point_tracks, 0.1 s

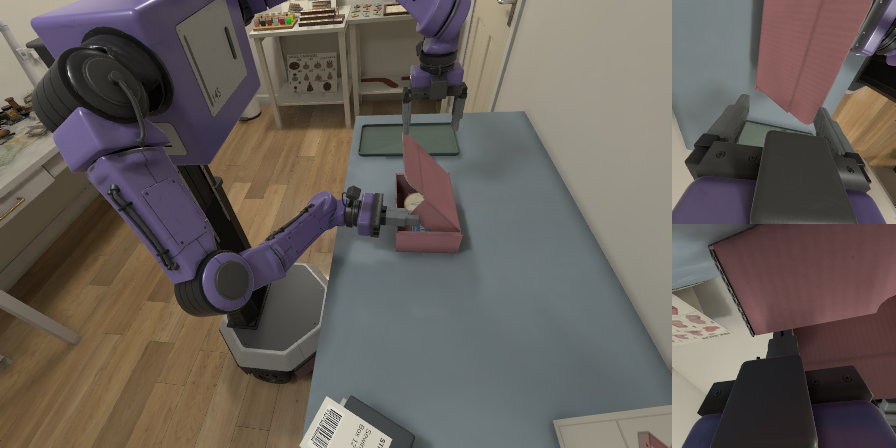R 176 -13 700, 98 9 -20, 19 -78 59, 2. L 210 -220 686, 12 69 71, -99 3 14, 94. Base. Camera 623, -10 -67 -73
0: (360.2, 212.7, 0.723)
1: (412.4, 221.0, 0.693)
2: (412.9, 213.6, 0.706)
10: (435.6, 67.4, 0.600)
11: (403.3, 126.0, 0.693)
12: (456.2, 122.3, 0.678)
base: (0.000, 0.000, 0.000)

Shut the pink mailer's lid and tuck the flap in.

0: (360.3, 212.7, 0.723)
1: (412.6, 221.1, 0.694)
2: (413.0, 214.2, 0.706)
10: (439.8, 84.2, 0.560)
11: (403.8, 142.2, 0.656)
12: (460.1, 141.0, 0.638)
base: (0.000, 0.000, -0.001)
